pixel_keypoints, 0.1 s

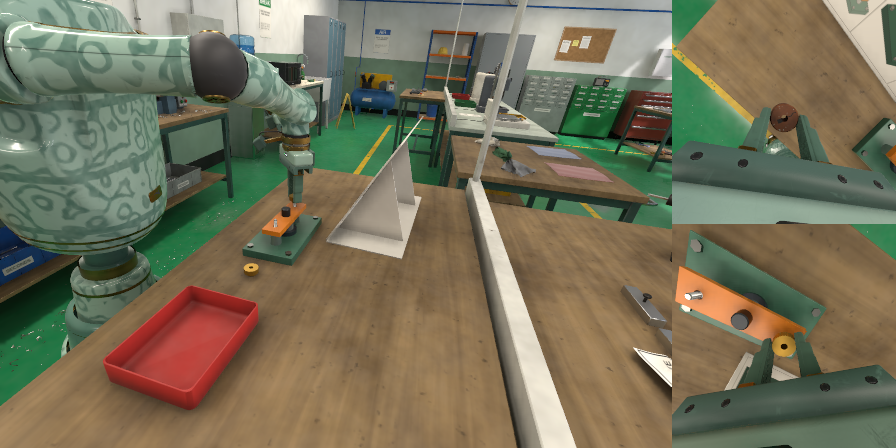R -105 -73 854, -7 89 45, -43 -43 79, 29. L -144 -247 1081, 27 81 52, 28 45 -85, 35. Base. Camera 425, 6 -89 -46

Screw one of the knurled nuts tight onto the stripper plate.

R459383497460457501455449494 L441329500456387504453381496 B500500500
